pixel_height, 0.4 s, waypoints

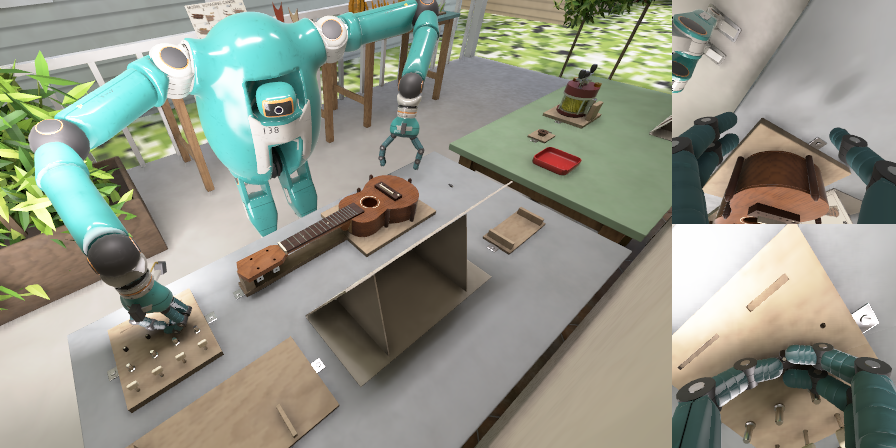R -382 632 362, 0 100 0, 100 0 4, 1, tips 0 -10 129, 12 10 131, -12 6 130. L 191 587 918, -8 96 -27, 95 0 -30, 89, tips 0 54 145, 12 -53 147, -12 -53 147. Base. Camera 646, -2 68 73, 100 3 0

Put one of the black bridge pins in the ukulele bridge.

R167326017500500500499t500504498i500497499m500500500 L399162059500500500499t500500500i500500500m500500500
